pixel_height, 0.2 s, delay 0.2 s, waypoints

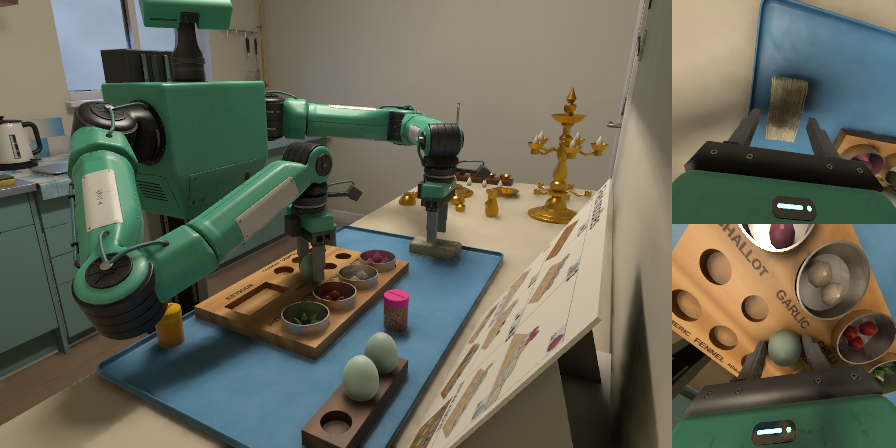R -53 357 798, 0 100 0, 49 0 -87, 53. L 226 343 962, 0 100 -1, -47 0 -88, 70. Camera 401, 0 32 95, 100 1 0

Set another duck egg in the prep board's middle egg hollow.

R310254073500500500500 L436231059
